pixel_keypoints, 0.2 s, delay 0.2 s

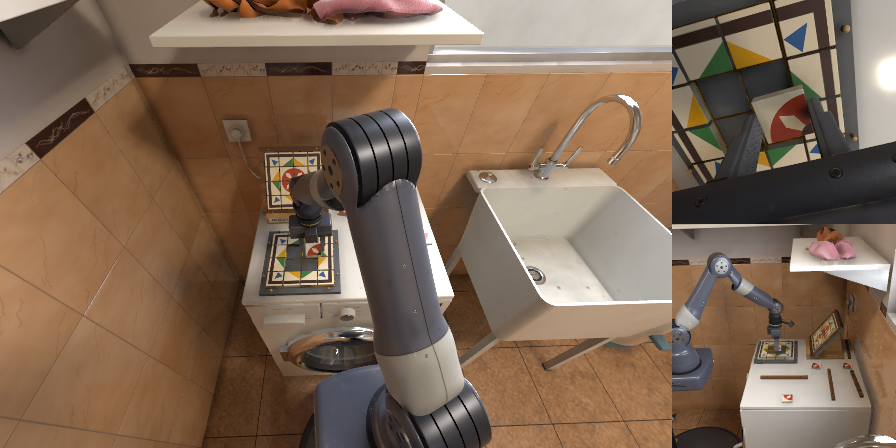R -67 69 804, 0 67 75, 100 -7 6, 44. Base. Camera 711, 0 -66 -75

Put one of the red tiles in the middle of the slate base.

R451489529447531527466529524 B500500500
